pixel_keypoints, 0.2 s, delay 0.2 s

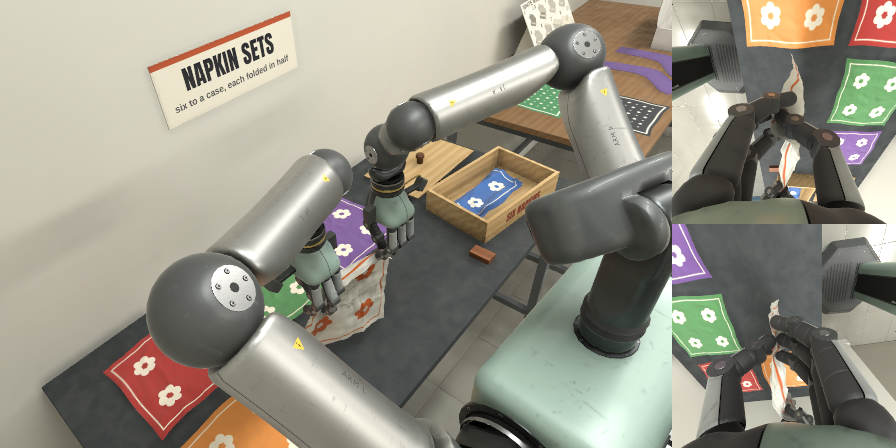R 105 49 949, 8 76 64, 67 43 -60, 0, tips 0 -18 143, 23 -5 144, 0 -1 146, -23 -5 144. L -32 139 862, 8 76 65, -68 -43 59, 0, tips 0 -2 142, 23 4 143, 0 -19 147, -23 3 144. Base. Camera 934, -9 -76 -64

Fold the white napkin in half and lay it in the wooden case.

Rt500504499i500500500m500496498r500500500 L473542500t500492495i500500500m500511497r500501500 B500500500
